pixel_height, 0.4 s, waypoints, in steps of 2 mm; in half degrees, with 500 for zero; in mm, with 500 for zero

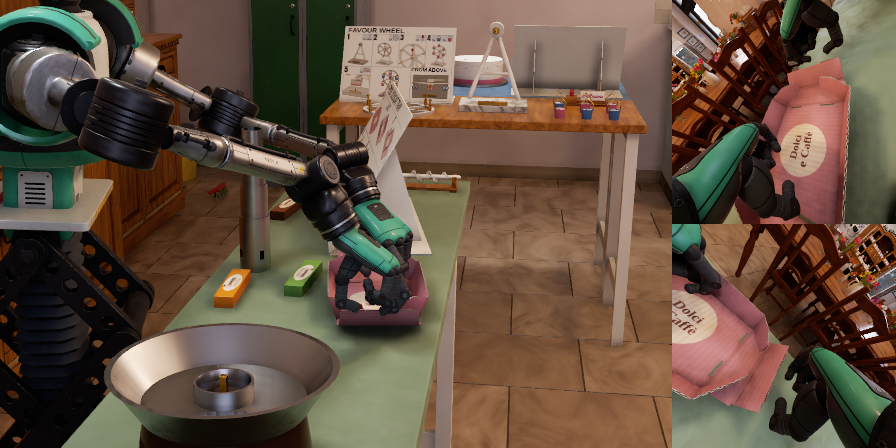R 46 561 1452, -11 99 -12, 99 11 -1, 16, tips 17 26 106, 17 69 108, 6 44 74, -10 40 66, -22 39 60. L 71 587 1672, -1 100 -1, -67 0 74, 27, tips 16 -18 106, 16 -77 108, 6 -43 74, -10 -40 66, -21 -39 60. Camera 1454, 0 28 96, 100 0 0

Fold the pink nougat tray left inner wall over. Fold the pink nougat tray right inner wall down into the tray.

R370328436499495500501t500499500i500500500m500500500r500500499l500500499 L377296422500497499499t500499501m500500501r500500500l500500499
